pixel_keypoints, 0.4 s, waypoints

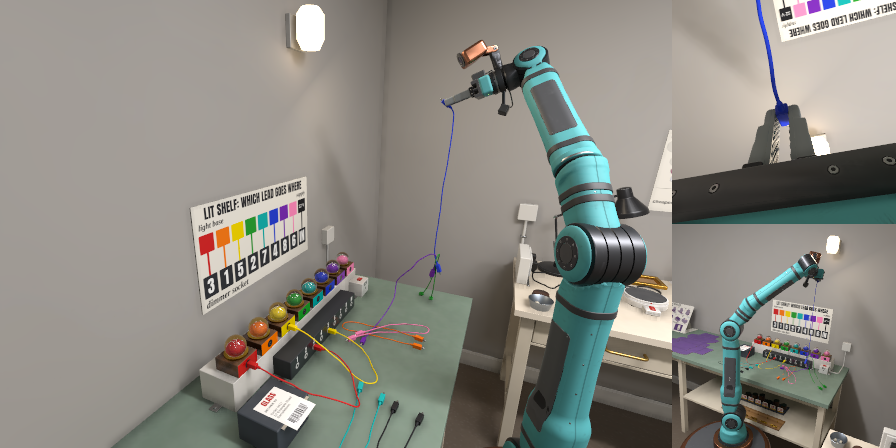R 344 -370 1048, -83 24 50, -44 26 -86, 12. Camera 681, 1 -96 -29

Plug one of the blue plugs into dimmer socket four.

R629279539590305531589304541
